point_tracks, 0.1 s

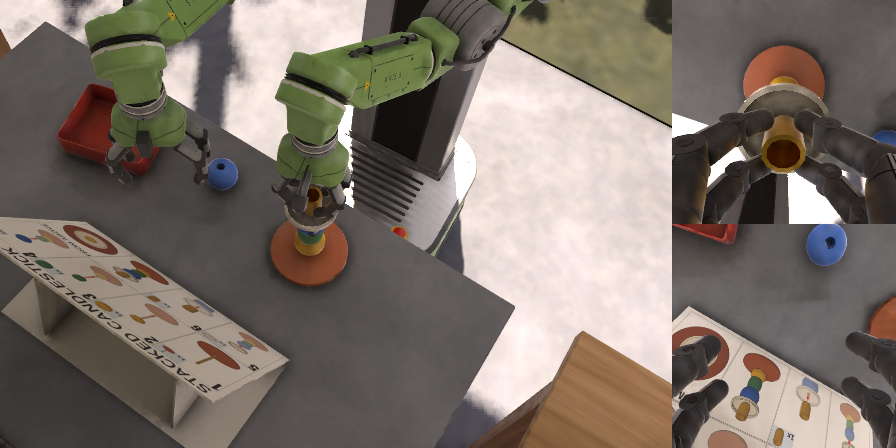R -249 -84 1008, -5 46 89, 100 1 6, 86, tips 18 -51 147, 18 51 147, -18 51 147, -18 -51 147. L -35 -38 1017, -5 46 89, -97 -23 6, 13, tips 18 14 147, 18 -15 147, -18 -15 147, -18 15 147. Base. Camera 1073, 5 -46 -89
0: (147.0, 115.2, 0.901)
1: (124.9, 164.5, 1.005)
2: (199.5, 165.4, 1.011)
3: (0.018, -0.051, 0.147)
4: (0.018, 0.051, 0.147)
5: (-0.018, 0.051, 0.147)
6: (-0.018, -0.051, 0.147)
10: (312.6, 151.7, 0.911)
11: (299.7, 194.2, 1.018)
12: (321.7, 199.4, 1.016)
13: (0.018, 0.014, 0.147)
14: (0.018, -0.015, 0.147)
15: (-0.018, -0.015, 0.147)
16: (-0.018, 0.015, 0.147)
base: (0.000, 0.000, 0.000)

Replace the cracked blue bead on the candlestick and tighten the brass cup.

0: (147.1, 115.3, 0.901)
1: (124.8, 164.5, 1.005)
2: (199.6, 165.4, 1.011)
10: (313.0, 151.9, 0.911)
11: (303.3, 195.2, 1.018)
12: (318.7, 198.9, 1.017)
13: (0.018, 0.008, 0.147)
14: (0.018, -0.010, 0.147)
15: (-0.018, -0.010, 0.147)
16: (-0.018, 0.010, 0.147)
